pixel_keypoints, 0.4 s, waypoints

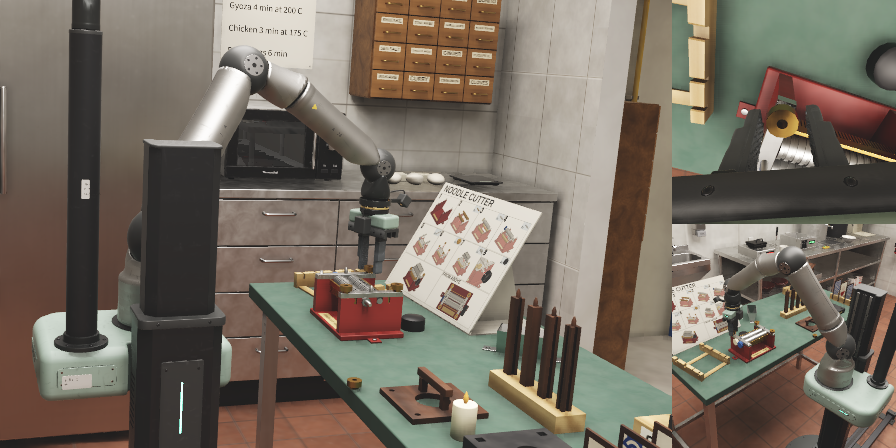R 76 93 1959, -7 98 18, 69 18 -71, 35. Camera 1407, 7 -98 -18

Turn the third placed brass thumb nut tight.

R537482500520560489545562512
